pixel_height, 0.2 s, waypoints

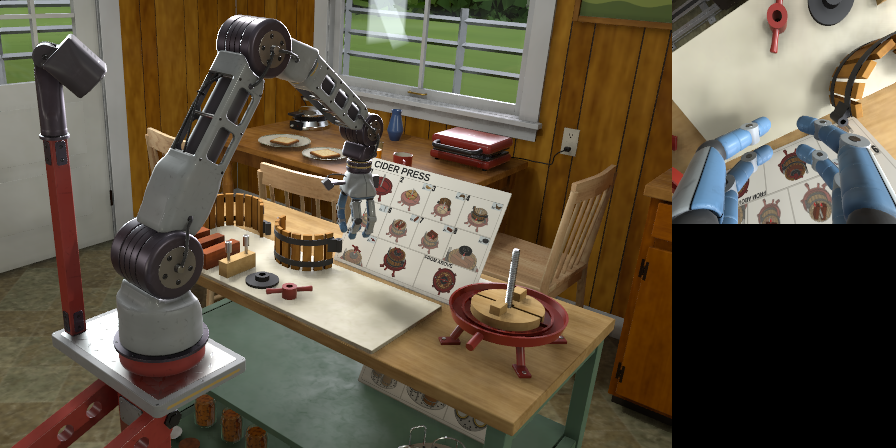R 72 598 1525, -1 100 0, -41 -1 91, 28, tips 18 -22 146, 18 22 146, -18 22 146, -18 -22 146. Base. Camera 759, 2 36 93, 100 -4 0

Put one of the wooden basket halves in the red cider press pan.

R335220161500510500501t500499500i500500501m500500500r500499500 B500500500
